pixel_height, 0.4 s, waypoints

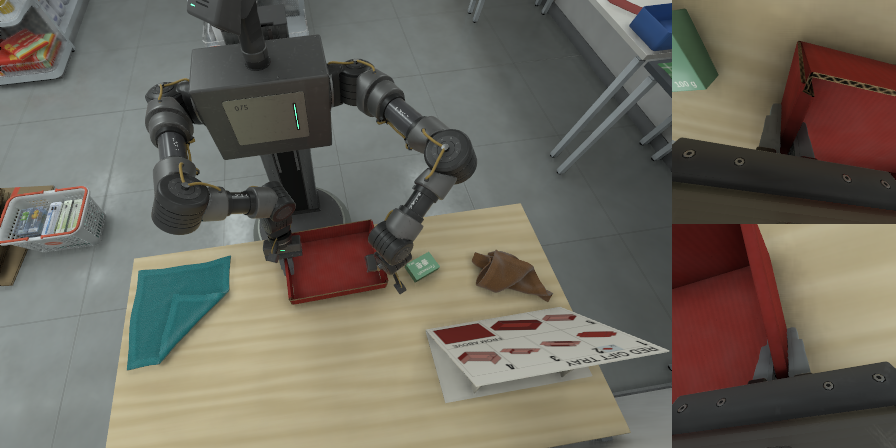R -173 970 330, 7 89 -44, -99 0 -15, 10. L 119 962 347, -4 97 25, -99 0 -17, 9. Base. Camera 995, -2 89 45, 100 2 0

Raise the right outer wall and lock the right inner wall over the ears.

R288272012494500499498 L379263032500501501495 B501500500
